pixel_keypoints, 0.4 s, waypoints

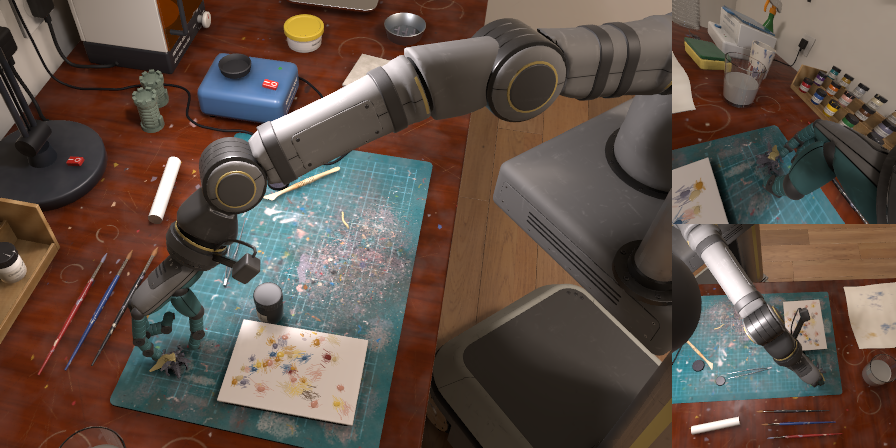R -182 138 764, 11 83 55, -96 24 -17, 18, tips 13 18 104, 13 61 105, 6 36 63. Camera 699, 0 -64 -77

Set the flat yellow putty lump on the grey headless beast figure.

R309552496356672495322685497t500500500i500500500m500500500
